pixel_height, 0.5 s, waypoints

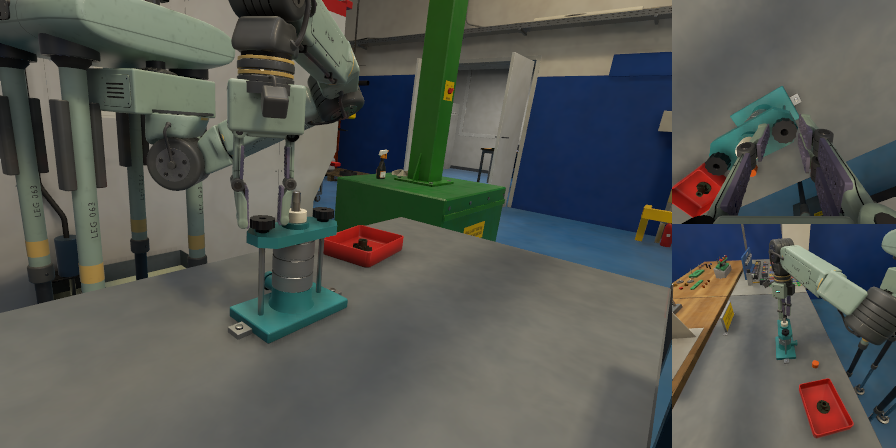R -82 112 450, 0 100 0, -96 0 -29, 37. Base. Camera 273, 2 27 96, 100 -7 0

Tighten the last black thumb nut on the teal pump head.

R262208162500371500500 B500500500
